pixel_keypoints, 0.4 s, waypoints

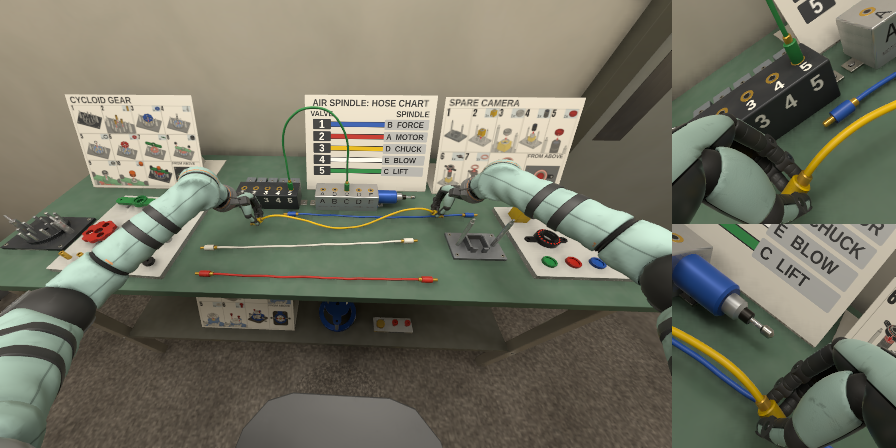R 298 -37 667, -24 71 66, -1 -68 73, 11, tips 13 26 104, 18 49 106, 3 49 105. L -226 -14 650, 26 72 65, -2 67 -74, 11, tips 13 -26 104, 18 -49 105, 3 -50 105. Base. Camera 516, -1 -67 -74

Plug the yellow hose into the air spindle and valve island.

R623440428585482451585475439t502515495i499490496m500496498 L379435482416478495417471481t501487496i499508497m500504498 B500500500
